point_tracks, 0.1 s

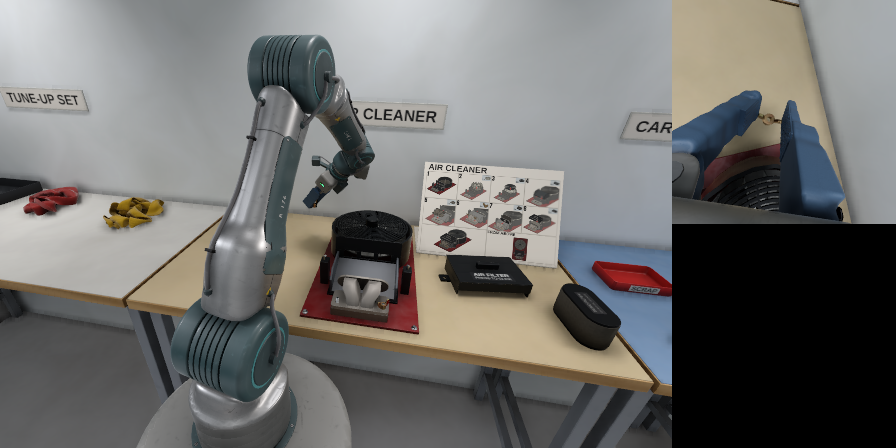R -67 -84 1009, -50 45 74, 57 -48 67, 29. Base. Camera 536, 2 -89 -45
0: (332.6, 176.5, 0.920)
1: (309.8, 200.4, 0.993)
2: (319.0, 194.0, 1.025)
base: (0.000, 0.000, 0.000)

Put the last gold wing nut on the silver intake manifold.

0: (339.5, 181.4, 0.881)
1: (315.2, 205.6, 0.952)
2: (318.1, 202.6, 0.967)
